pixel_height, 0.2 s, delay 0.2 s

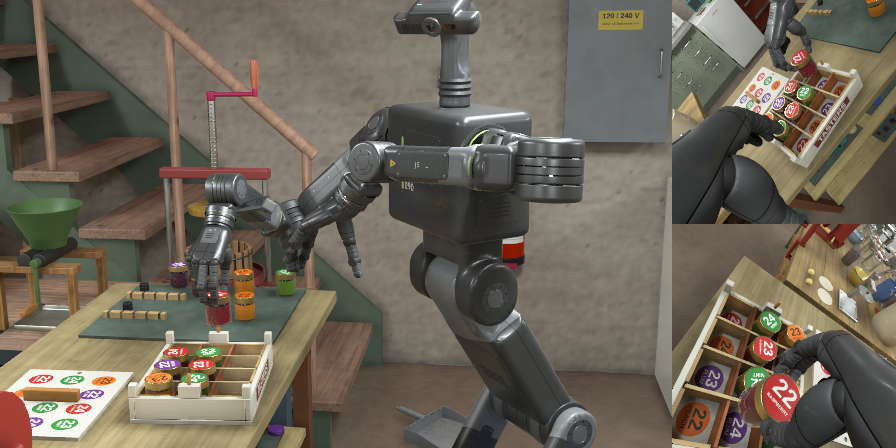R -248 566 1781, 0 100 1, -29 1 -96, 44, tips 15 16 124, 24 75 125, 7 76 125, -10 42 56, -22 42 51. L -22 448 1563, 0 100 0, 87 0 -49, 96, tips 15 12 123, 21 -106 124, 4 -106 125, -13 -107 122, -28 -104 102. Base. Camera 740, 0 23 97, 100 2 0

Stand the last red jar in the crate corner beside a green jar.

R222315173499490501485t502526494i498487497m500487496r500500500l501499501 L327266291
